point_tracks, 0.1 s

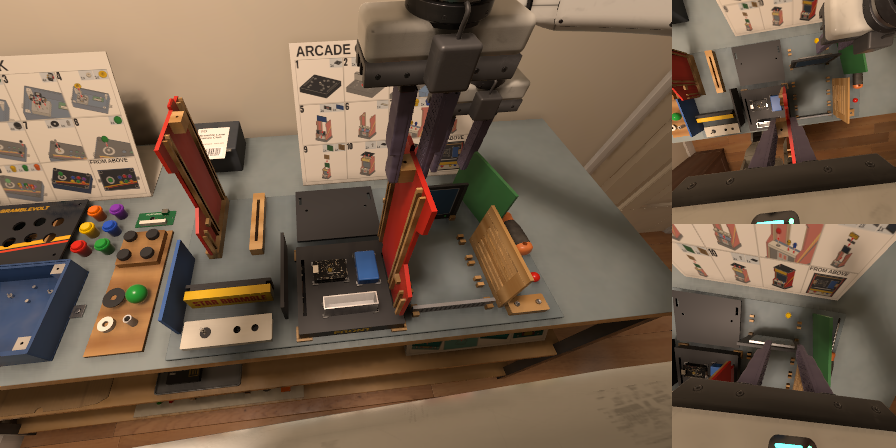R 212 -116 570, 1 58 81, 99 -9 5, 46. L 85 -67 365, 1 59 81, 99 -9 6, 23. Base. Head -8 54. Camera 547, 0 -59 -81
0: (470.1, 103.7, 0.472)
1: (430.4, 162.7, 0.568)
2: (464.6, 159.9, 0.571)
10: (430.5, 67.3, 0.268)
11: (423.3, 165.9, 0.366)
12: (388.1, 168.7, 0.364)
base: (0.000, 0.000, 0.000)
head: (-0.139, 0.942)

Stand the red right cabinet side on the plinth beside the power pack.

0: (470.1, 103.7, 0.472)
1: (430.3, 162.7, 0.568)
2: (464.6, 159.9, 0.571)
10: (428.0, 77.2, 0.276)
11: (412.3, 172.0, 0.373)
12: (396.4, 173.3, 0.372)
